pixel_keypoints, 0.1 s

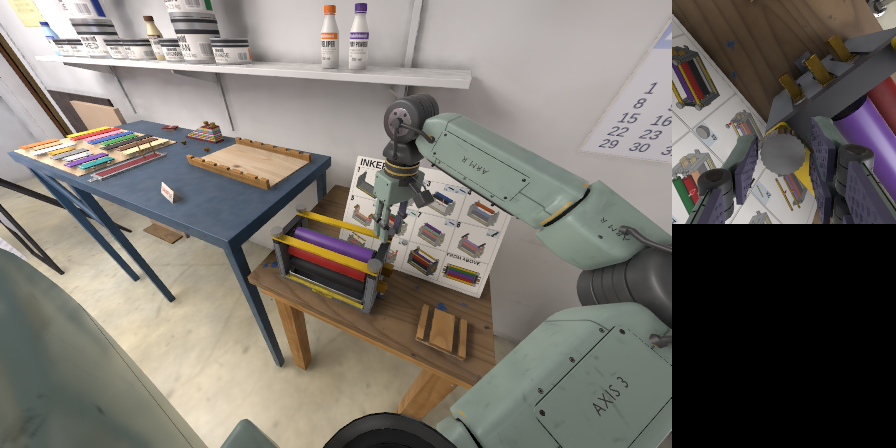R 127 12 533, 0 77 64, -90 28 -34, 36. Base. Head 32 39. Camera 1354, 0 -77 -64

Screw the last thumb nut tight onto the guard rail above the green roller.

R561439500555504488548507512
